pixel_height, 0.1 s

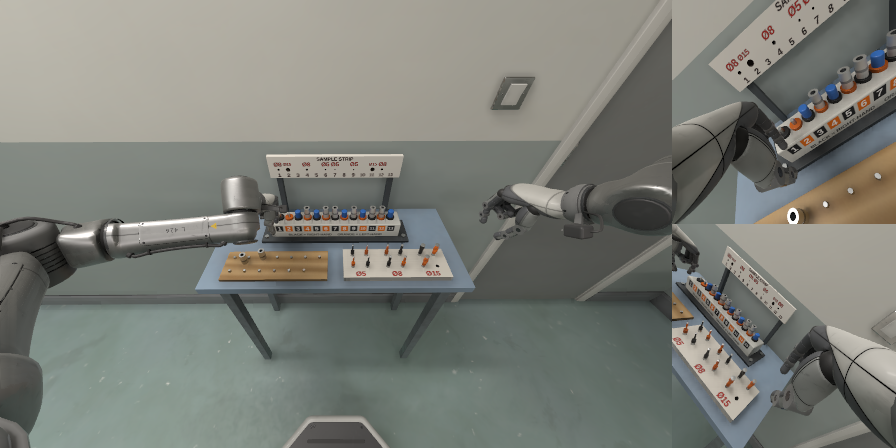R 357 362 373, -7 98 19, -34 -21 92, 17, tips 15 28 134, 17 73 135, 7 47 80, -11 44 72. L -194 497 517, -1 100 4, 1 4 -100, 17, tips 15 -27 134, 16 -74 136, 7 -47 80, -11 -44 71. Base. Head 0 43. Camera 594, 0 69 72, 100 0 0

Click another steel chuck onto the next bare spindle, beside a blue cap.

R491225232500500500501t500500500i499501500m500500500r500500500 L264237076499500500499t500500500i500501499m500500500r500500499 B500500500 E500499
